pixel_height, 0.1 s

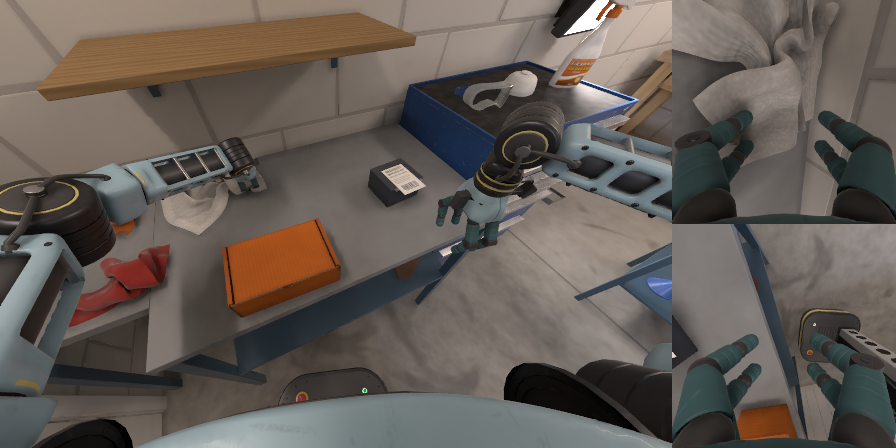R 253 384 274, -1 100 0, 17 0 -99, 53, tips 19 -34 131, 19 35 131, -19 34 131, -19 -34 131. L -296 468 579, -29 71 64, -29 -71 65, 67, tips 19 43 130, 19 -40 130, -19 -43 130, -19 43 130. Base. Head -6 52. Camera 515, 0 79 61, 100 0 0

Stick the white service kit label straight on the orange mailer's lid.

R455232132500500500501t500500499m500500500r500500500 L244176045500500500512t500500500i500488499m500500501r500500500 B500500500 E500500
